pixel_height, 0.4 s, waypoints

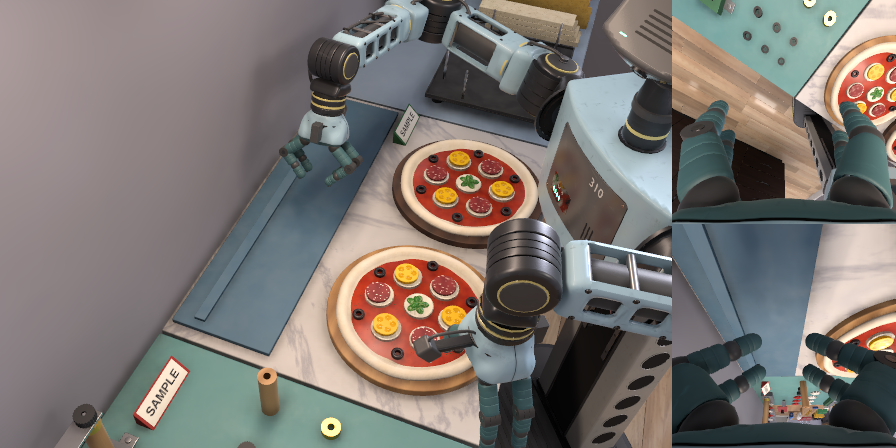R -18 856 897, -12 94 -33, 93 -1 -36, 38, tips 19 -27 112, 19 27 111, -19 27 111, -19 -27 111. L 178 697 390, 0 100 0, -22 0 98, 112, tips 19 66 131, 19 -66 131, -19 -66 131, -19 66 131. Base. Camera 964, 1 73 68, 100 -2 0

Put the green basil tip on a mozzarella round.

R314177108501501501501t500500500i500500500m500500500r500500500 L480389267
